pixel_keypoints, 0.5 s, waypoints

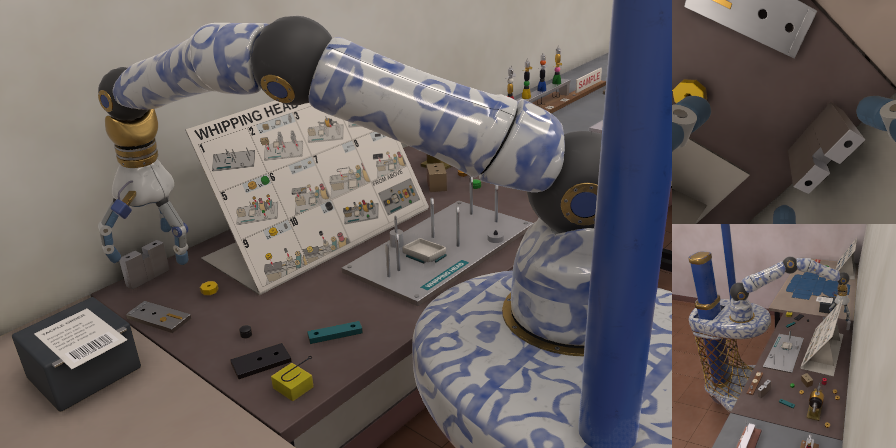R -290 32 1109, 2 86 51, -82 -28 51, 106, tips 0 -61 147, 53 31 147, -53 31 147. Base. Camera 581, -9 -89 -45

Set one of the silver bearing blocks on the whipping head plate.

R300428521336548517289505524t500500500i500501500m500500500 B500501500
